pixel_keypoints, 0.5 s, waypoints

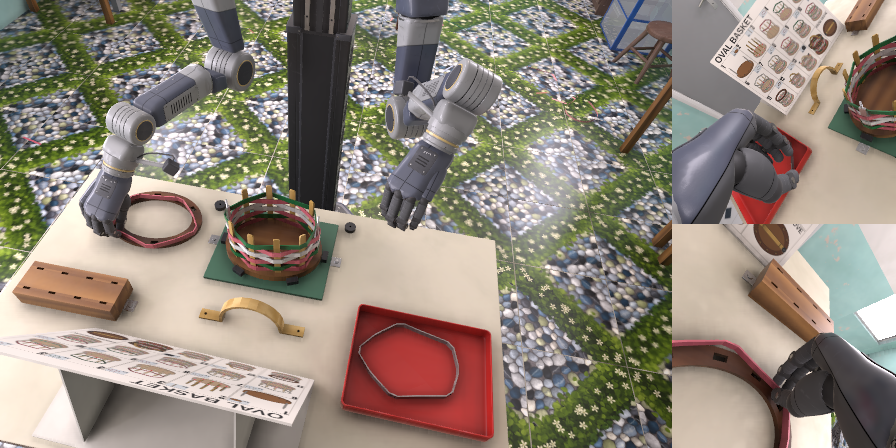R -468 11 968, -23 57 79, -34 72 -61, 0, tips 15 39 125, 21 55 125, 4 52 126, -12 51 122, -28 52 110. L 109 -24 800, -8 63 77, 64 -56 52, 18, tips 15 -31 124, 21 -63 125, 4 -63 125, -13 -64 122, -28 -65 110. Base. Camera 813, 7 -63 -77

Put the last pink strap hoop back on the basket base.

R269442479t502515493i499488497m501495497r500496500l500496500 L574404499565471498555487501t500500500r500500499l500500500 B500500500
